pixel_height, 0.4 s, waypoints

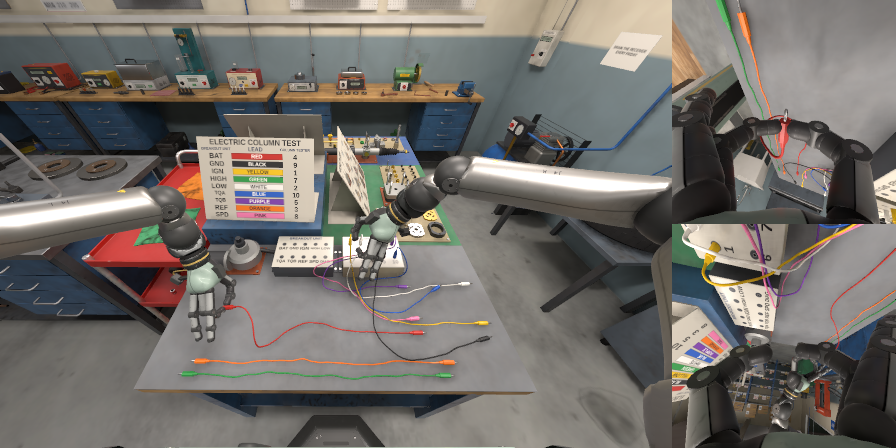R 54 487 413, -61 79 3, 19 18 -97, 22, tips 0 -21 129, 23 99 132, 0 19 130, -23 103 129. L -291 576 268, 27 89 -36, 17 32 93, 4, tips 0 12 128, 23 -79 145, 0 -10 130, -23 -87 141. Base. Head 0 44. Camera 688, 0 70 72, 100 0 0

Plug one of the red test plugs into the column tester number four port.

R355257223512472520499t500500500i500503497m500500500r500500500 L262299128485507483496t500484489i500500500m500526480r500499499 B500500500 E499500
